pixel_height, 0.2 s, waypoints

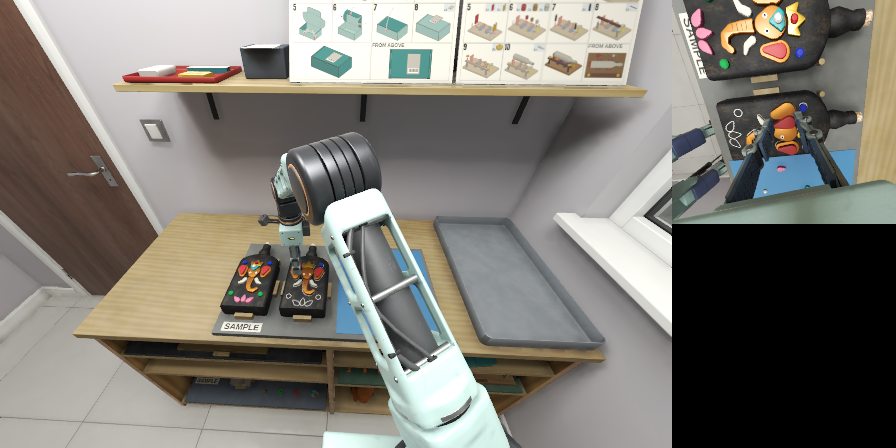R -127 610 536, -1 100 -1, -10 1 99, 37. Base. Camera 734, 0 64 77, 100 0 0

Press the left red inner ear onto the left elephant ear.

R293264118500500501495 B500500500
